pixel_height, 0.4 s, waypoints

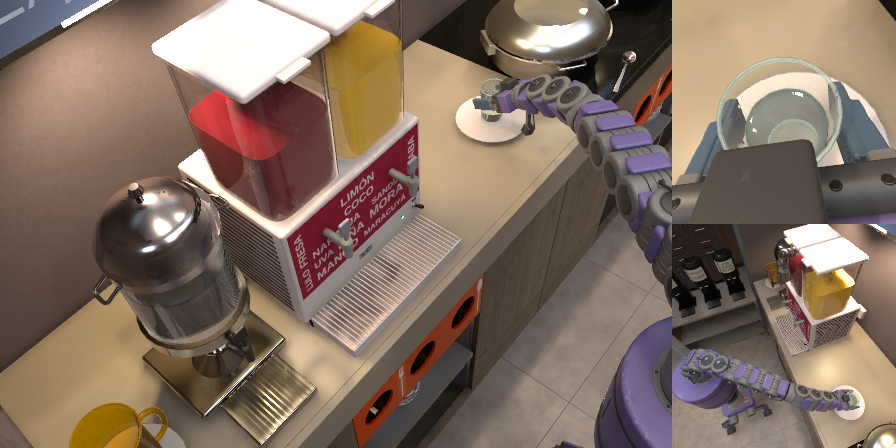R 284 1171 1384, -50 53 69, 81 1 58, 73. Base. Camera 1249, -9 76 64, 99 11 0

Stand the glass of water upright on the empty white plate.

R488096079500500500483 B500500499
